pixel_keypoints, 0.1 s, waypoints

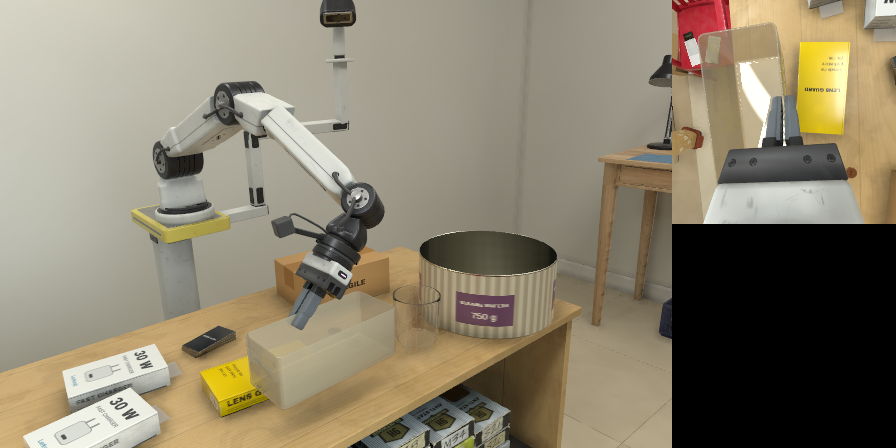R -54 134 736, -50 85 -19, -63 -20 76, 2. Camera 1339, -5 -96 -28

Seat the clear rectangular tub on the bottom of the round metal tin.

R513472521486584510476580502
